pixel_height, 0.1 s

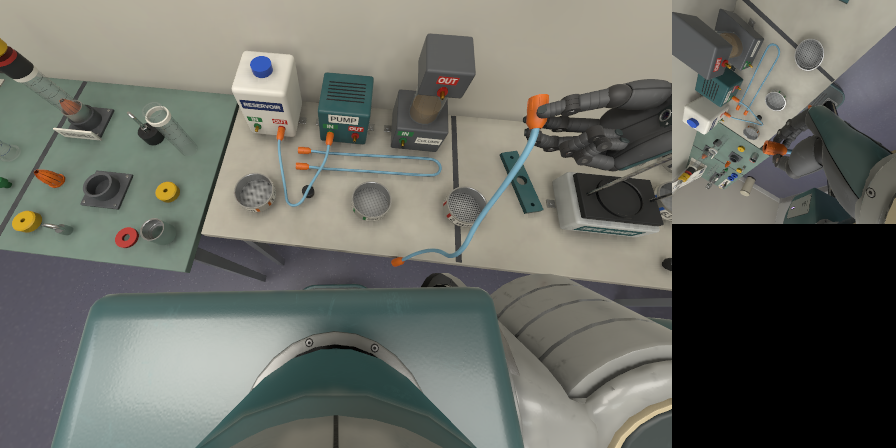R 254 250 217, -96 23 17, 24 97 5, 13, tips 15 30 124, 25 57 126, 7 59 125, -10 43 56, -22 42 51. Base. Camera 640, 0 95 31, 100 0 0

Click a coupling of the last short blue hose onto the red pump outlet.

R481117370493496491487t503525491i496486495m499489495r500500500l500500500 B500500500
